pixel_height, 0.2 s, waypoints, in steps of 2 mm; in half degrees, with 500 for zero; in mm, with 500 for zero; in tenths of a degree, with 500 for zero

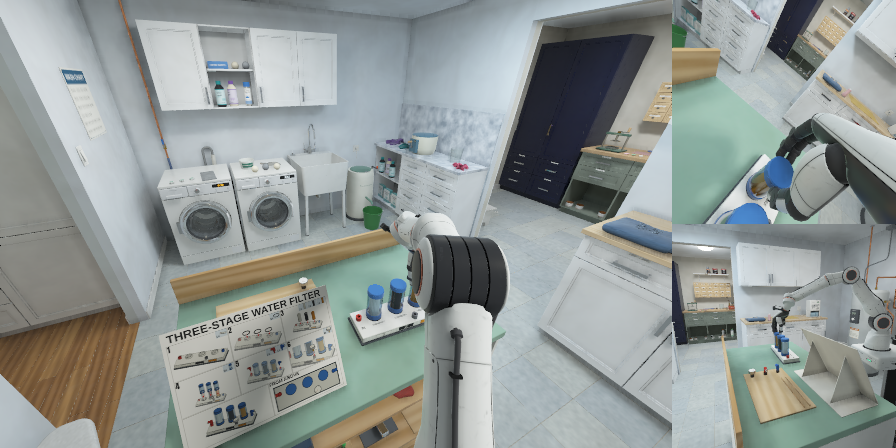R 307 627 740, -1 100 1, 85 0 53, 49, tips 20 30 176, 34 101 178, 9 101 177, -14 61 79, -31 60 72. Base. Camera 1644, 0 48 88, 100 0 0

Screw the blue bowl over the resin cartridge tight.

R419277507499523500485t504517497i499492498m500493498r500500500l501499500 B500500500
